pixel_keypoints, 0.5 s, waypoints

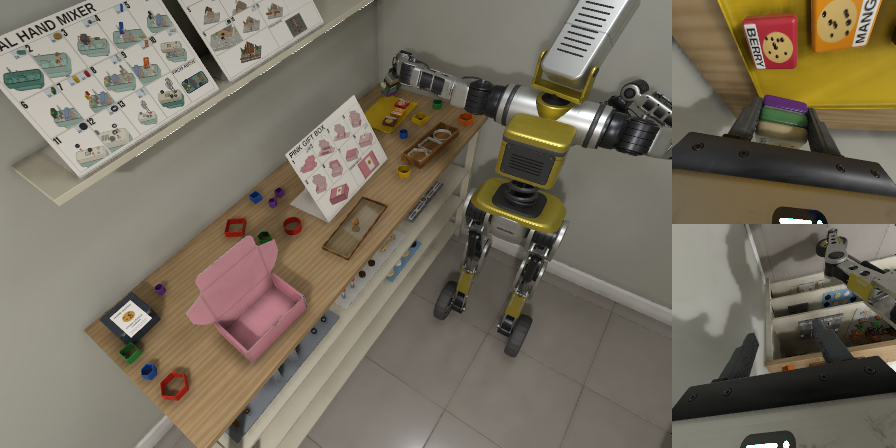R 917 -337 1515, -24 46 86, -58 64 -51, 72. L 263 -630 1957, -14 37 92, -82 48 -32, 56. Base. Camera 1133, -10 -66 -74

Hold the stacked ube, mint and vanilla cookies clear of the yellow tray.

R773328500 L578268447566297456578292448 B500500500
